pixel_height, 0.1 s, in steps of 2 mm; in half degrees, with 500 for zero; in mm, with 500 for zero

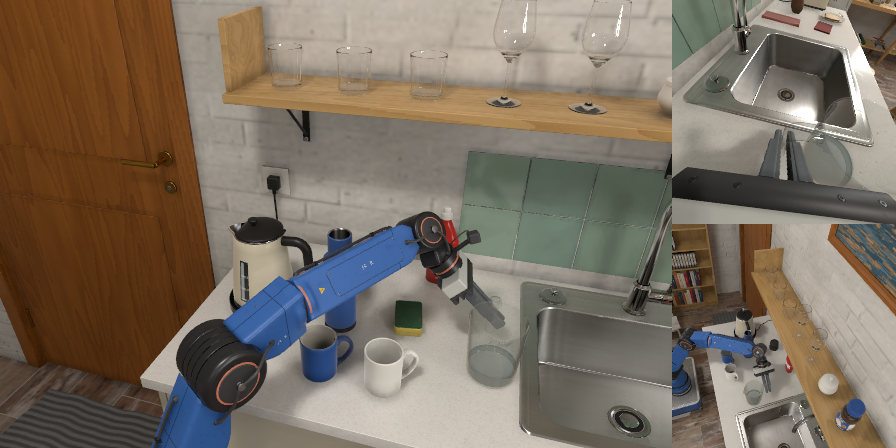R 355 773 907, 67 72 -18, -22 -5 -98, 10. Camera 1751, -1 50 87, 100 1 0

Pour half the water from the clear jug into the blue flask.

R497319489499500500490
